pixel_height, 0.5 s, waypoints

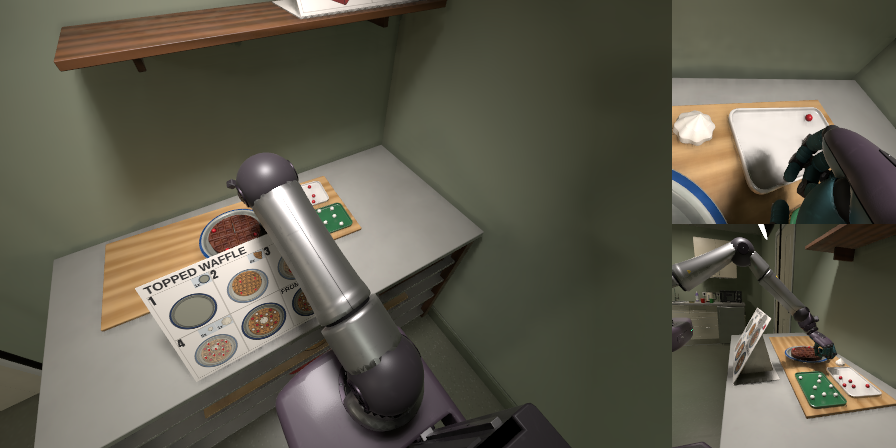R -216 739 701, -3 100 7, 40 -5 92, 9, tips 18 29 107, 17 64 108, 6 43 74, -10 40 66, -21 39 59. Base. Camera 808, 0 76 65, 100 0 0

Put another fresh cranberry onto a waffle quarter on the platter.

R307182055510463491501t500500500i500500500m500500500r500500500l501500500 B500500500
